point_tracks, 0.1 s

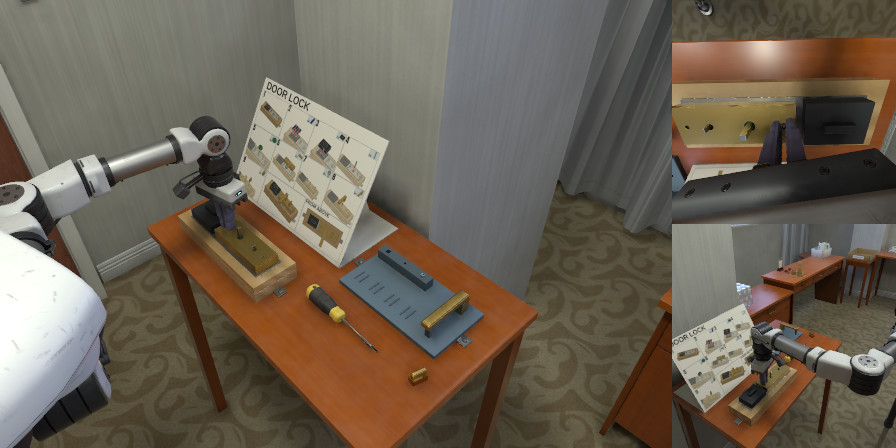R -242 -3 1217, 3 76 65, -80 -37 47, 7. Base. Camera 865, -4 -76 -65
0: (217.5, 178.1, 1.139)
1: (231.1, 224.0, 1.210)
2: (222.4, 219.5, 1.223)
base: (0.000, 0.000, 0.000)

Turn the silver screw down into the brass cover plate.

0: (217.5, 177.7, 1.138)
1: (233.7, 224.6, 1.207)
2: (220.1, 217.7, 1.227)
